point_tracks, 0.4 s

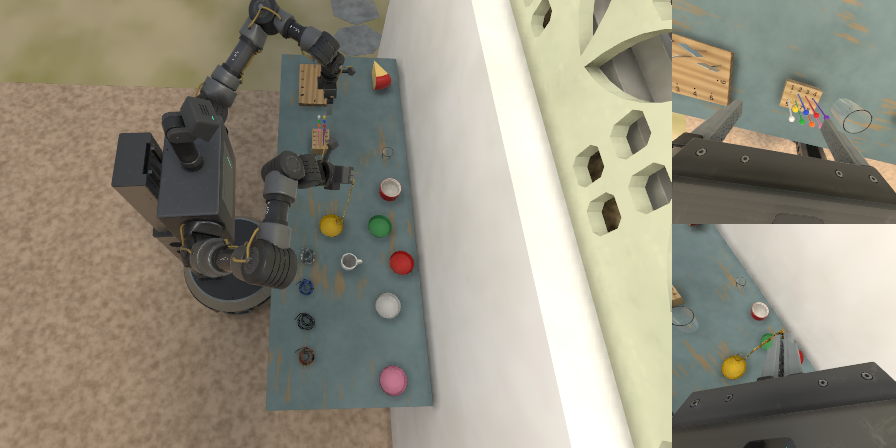R 52 -147 1138, 63 -5 78, 77 15 -61, 3. L -32 -495 1504, -7 38 92, 9 92 -37, 110. Base. Camera 2248, 7 -38 -92
0: (326.5, 172.5, 1.045)
1: (349.0, 174.2, 1.145)
2: (355.1, 174.8, 1.131)
10: (328.7, 76.9, 1.393)
11: (328.3, 112.3, 1.479)
12: (325.7, 86.3, 1.528)
base: (0.000, 0.000, 0.000)

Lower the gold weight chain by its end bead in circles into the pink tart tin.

0: (325.5, 169.7, 1.027)
1: (349.8, 170.6, 1.125)
2: (356.0, 170.8, 1.110)
10: (328.6, 76.9, 1.393)
11: (328.3, 112.3, 1.479)
12: (325.7, 86.2, 1.528)
